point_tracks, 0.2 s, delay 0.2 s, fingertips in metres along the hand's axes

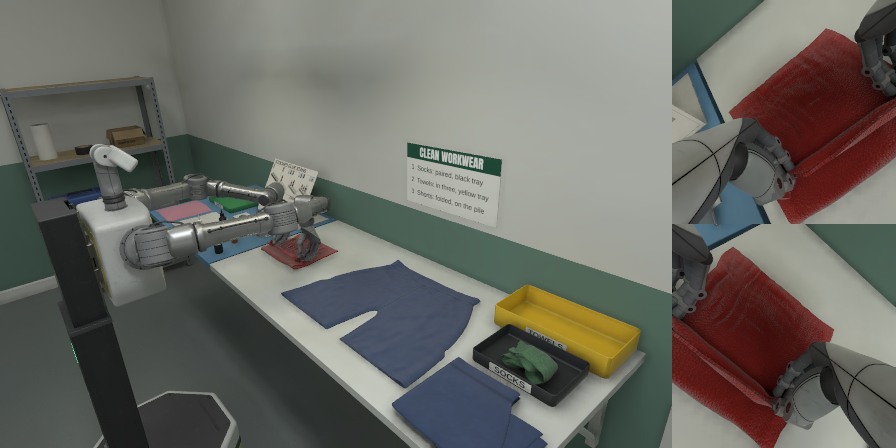R -144 139 1847, -38 92 -3, 66 29 69, 3, tips 17 42 134, 25 59 135, 6 62 135, -11 57 132. L -271 85 1997, -41 91 1, -69 -31 -65, 3, tips 17 -43 133, 25 -61 135, 6 -62 135, -11 -58 132. Base. Camera 851, -6 -92 -38
0: (311.6, 229.8, 1.850)
1: (298.6, 255.6, 1.839)
2: (302.5, 256.9, 1.855)
3 thumb: (0.017, 0.042, 0.134)
4 index: (0.025, 0.059, 0.135)
5 middle: (0.006, 0.062, 0.135)
6 ring: (-0.011, 0.057, 0.132)
10: (286.0, 217.6, 1.996)
11: (273.2, 241.0, 1.990)
12: (277.1, 242.4, 2.004)
13 thumb: (0.017, -0.043, 0.133)
14 index: (0.025, -0.061, 0.135)
15 middle: (0.006, -0.062, 0.135)
16 ring: (-0.011, -0.058, 0.132)
base: (0.000, 0.000, 0.000)

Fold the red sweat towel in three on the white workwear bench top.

0: (308.7, 228.5, 1.836)
1: (298.4, 255.6, 1.837)
2: (303.7, 256.2, 1.858)
3 thumb: (0.016, 0.037, 0.134)
4 index: (0.025, 0.064, 0.135)
5 middle: (0.006, 0.063, 0.135)
6 ring: (-0.011, 0.065, 0.132)
10: (282.9, 216.2, 1.983)
11: (273.9, 241.2, 1.991)
12: (277.6, 241.7, 2.004)
13 thumb: (0.017, -0.045, 0.132)
14 index: (0.025, -0.059, 0.134)
15 middle: (0.006, -0.062, 0.134)
16 ring: (-0.011, -0.061, 0.132)
